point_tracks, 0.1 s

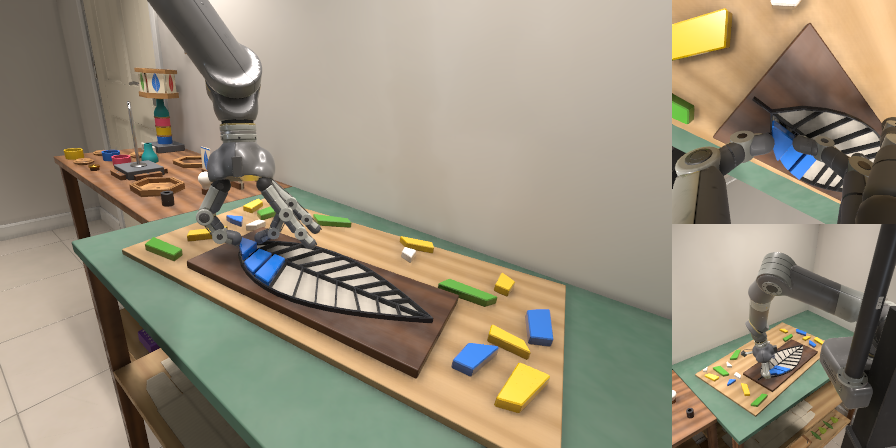R -157 32 632, 4 98 21, 99 -7 14, 21, tips 0 -24 158, 30 123 158, 0 21 161, -30 108 170. Base. Camera 339, 6 -92 -39
0: (241.5, 173.6, 0.607)
1: (236.0, 241.6, 0.629)
2: (259.5, 239.9, 0.635)
3: (0.000, -0.024, 0.158)
4: (0.030, 0.123, 0.158)
5: (0.000, 0.021, 0.161)
6: (-0.030, 0.108, 0.170)
base: (0.000, 0.000, 0.000)

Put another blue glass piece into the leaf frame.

0: (242.2, 177.1, 0.609)
1: (240.5, 244.5, 0.632)
2: (255.8, 243.4, 0.636)
3: (0.000, -0.011, 0.151)
5: (0.000, 0.001, 0.150)
6: (-0.030, 0.111, 0.168)
